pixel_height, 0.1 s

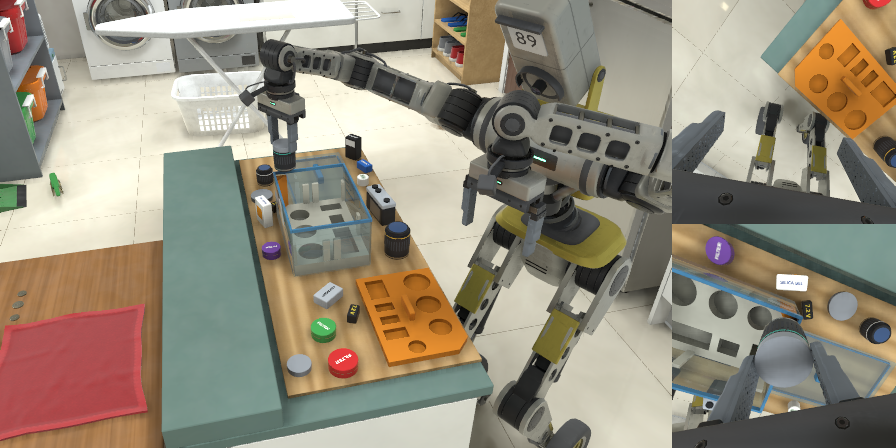R -133 651 1291, -1 100 0, -73 -1 68, 51. L 258 588 829, 0 100 0, -67 0 74, 110. Base. Camera 871, -1 56 83, 100 2 0

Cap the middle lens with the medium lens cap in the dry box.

R290151219499500499487 L497231283
